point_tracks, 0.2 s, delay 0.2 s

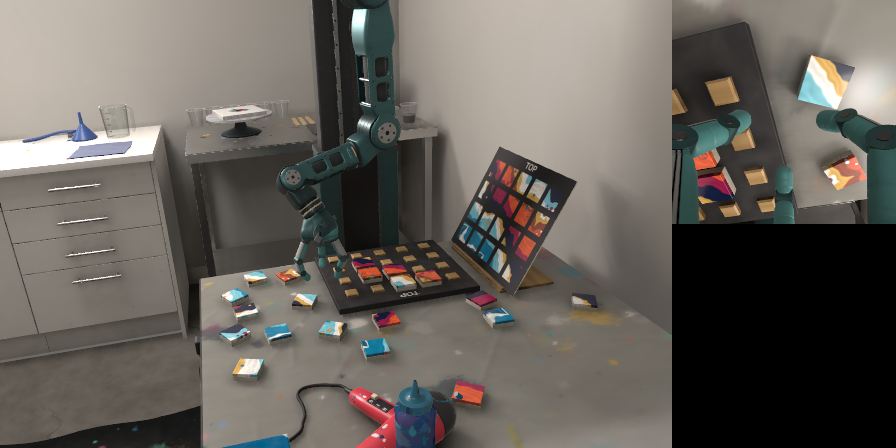R -35 118 1419, 6 93 37, -87 -13 47, 70, tips 0 -44 152, 37 22 152, -37 22 152. Base. Camera 705, -6 -93 -37
0: (317.9, 225.7, 1.375)
1: (336.8, 272.4, 1.398)
2: (306.2, 266.4, 1.440)
3: (0.000, -0.044, 0.152)
4: (0.037, 0.022, 0.152)
5: (-0.037, 0.022, 0.152)
base: (0.000, 0.000, 0.000)

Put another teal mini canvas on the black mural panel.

0: (297.1, 235.5, 1.333)
1: (317.2, 283.4, 1.357)
2: (285.3, 277.4, 1.396)
3: (0.000, -0.043, 0.152)
4: (0.038, 0.022, 0.152)
5: (-0.038, 0.022, 0.153)
